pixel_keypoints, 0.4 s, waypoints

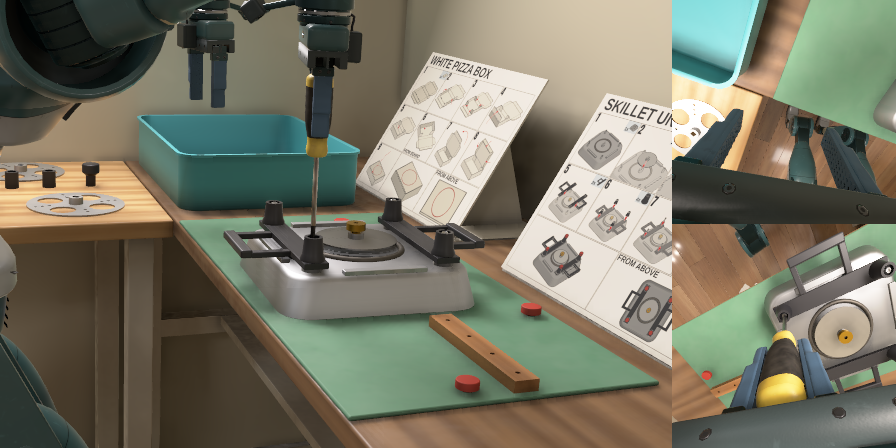R -21 -120 1245, -6 97 25, -13 -26 96, 29. L -206 -204 1639, -4 97 25, 49 24 -84, 80. Base. Camera 1241, 6 -97 -25

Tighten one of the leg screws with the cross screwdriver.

R487201499489352515474349485 L371195500 B500500500
